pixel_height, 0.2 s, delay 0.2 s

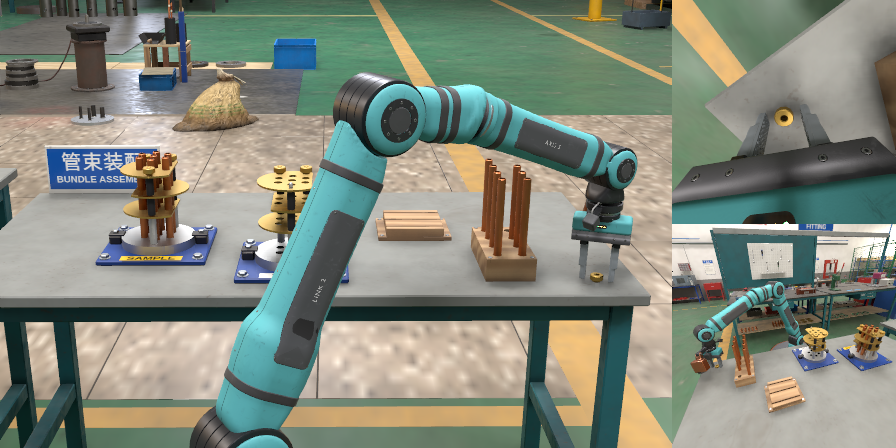R 523 662 1654, -1 100 0, -95 -1 33, 44. Base. Camera 680, 0 32 95, 100 0 0

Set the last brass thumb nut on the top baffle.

R596273016500500500460 B500500500
